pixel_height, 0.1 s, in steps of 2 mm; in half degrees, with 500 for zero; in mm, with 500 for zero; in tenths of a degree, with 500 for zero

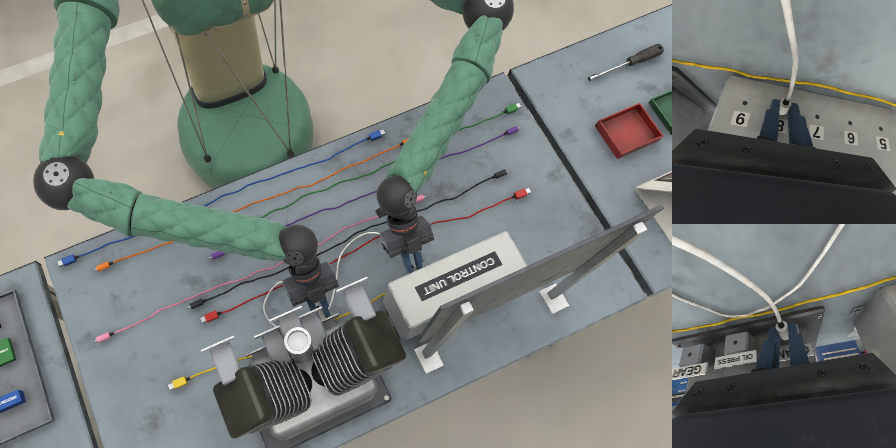R -25 1461 323, 23 82 -51, 91 0 41, 13. L 195 1464 429, 26 77 -58, 92 0 40, 14. Base. Camera 2401, 1 94 35, 100 -1 0

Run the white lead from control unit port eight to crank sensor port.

R320312470500501500515 L413268469500500500515 B500500500
